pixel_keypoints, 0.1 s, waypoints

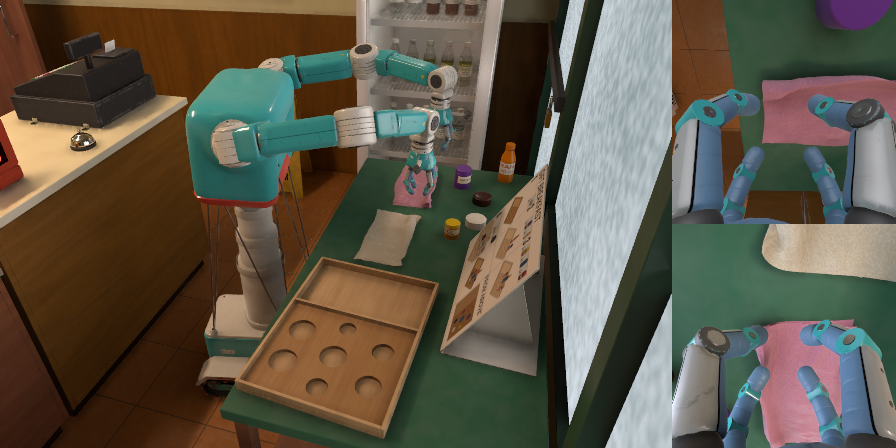R 250 -107 1552, 4 84 55, -48 -47 75, 39, tips 0 -26 123, 27 0 123, 0 26 123, -27 0 123. L 328 -263 1694, 2 83 55, 48 48 -73, 55, tips 0 34 124, 34 0 123, 0 -34 123, -34 0 123. Base. Camera 841, -3 -83 -55

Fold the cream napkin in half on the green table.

R570405480574465483564454478t500506498i492500497m500492497r508500497 L602326500605384502593373498t500500500i500500500m500500500r500500500 B499500501
